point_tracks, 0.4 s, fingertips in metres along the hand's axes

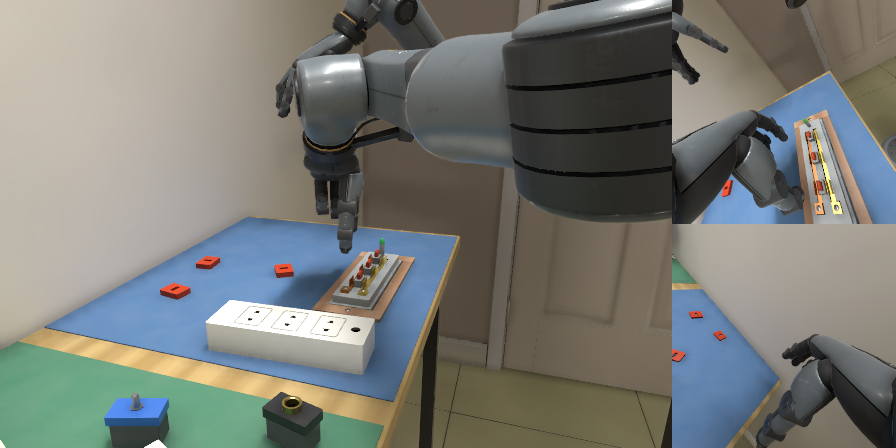R -37 -207 894, 1 95 30, -100 -1 8, 96, tips 17 -13 122, 29 106 123, 6 107 125, -18 107 121. L 13 12 688, 2 96 29, -1 29 -96, 46, tips 17 -5 121, 28 -91 124, 6 -44 75, -13 -40 67. Base. Camera 296, -1 -95 -30
0: (312.9, 37.7, 0.859)
1: (346.6, 108.2, 0.890)
2: (282.9, 108.7, 0.899)
3 thumb: (0.017, -0.013, 0.122)
4 index: (0.029, 0.106, 0.123)
5 middle: (0.006, 0.107, 0.125)
6 ring: (-0.018, 0.107, 0.121)
10: (343.2, 145.2, 0.653)
11: (344.4, 239.3, 0.656)
12: (344.0, 224.5, 0.720)
13 thumb: (0.017, -0.005, 0.121)
14 index: (0.028, -0.091, 0.124)
15 middle: (0.006, -0.044, 0.075)
16 ring: (-0.013, -0.040, 0.067)
base: (0.000, 0.000, 0.000)

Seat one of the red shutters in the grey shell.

0: (312.8, 37.9, 0.859)
1: (346.5, 108.4, 0.890)
2: (282.8, 108.8, 0.899)
10: (299.4, 143.0, 0.680)
11: (305.6, 231.5, 0.692)
12: (299.1, 221.1, 0.740)
13 thumb: (0.017, -0.015, 0.112)
14 index: (0.027, -0.079, 0.116)
15 middle: (0.006, -0.044, 0.074)
16 ring: (-0.013, -0.040, 0.066)
